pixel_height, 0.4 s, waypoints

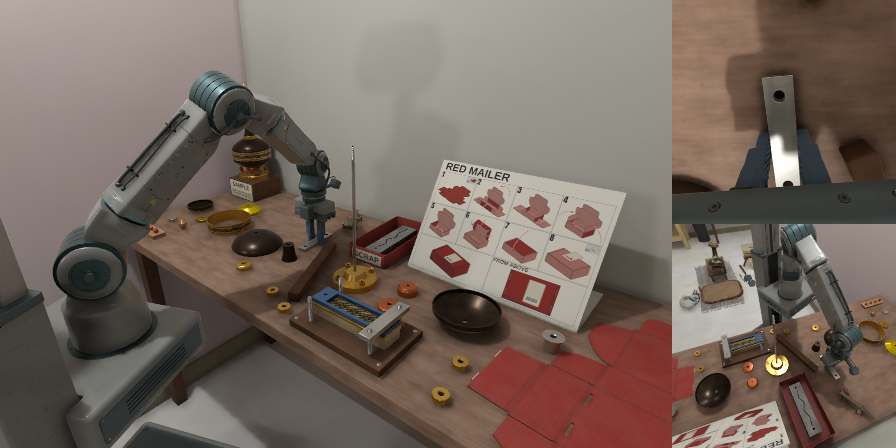R -72 515 1071, 0 100 0, 79 0 -61, 24. Base. Camera 528, -1 40 92, 100 3 0

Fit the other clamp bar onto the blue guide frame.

R313216088500500500476 B500500500
